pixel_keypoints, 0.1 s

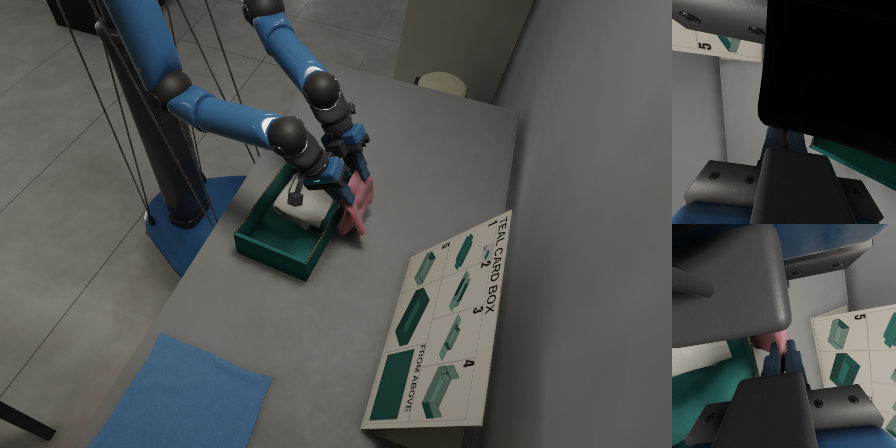R 23 -58 1026, 52 50 69, 80 -1 -60, 9. L 60 -118 1076, 41 75 53, -80 1 61, 10. Base. Camera 934, 6 -60 -80

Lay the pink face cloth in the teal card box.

R470414515495460512503459516 L494362515511425512518424516 B500500500
